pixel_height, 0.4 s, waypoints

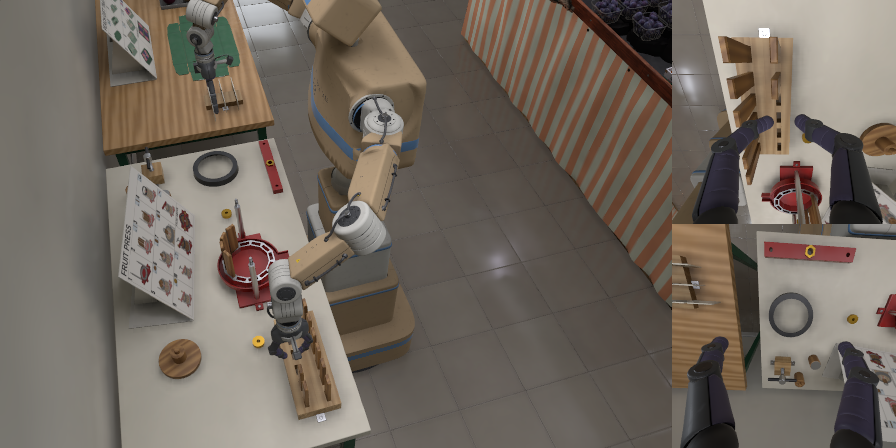R -399 1222 1566, 0 100 0, 29 0 -96, 126, tips 0 -74 146, 0 74 147. L -97 1356 696, 0 100 0, -94 0 -33, 24, tips 0 21 146, 0 -20 147. Base. Camera 1537, 1 77 64, 100 -1 0

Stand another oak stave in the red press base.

R211095314500500500500i500500500 L299364161500505500501t500501500i500499500 B501500500
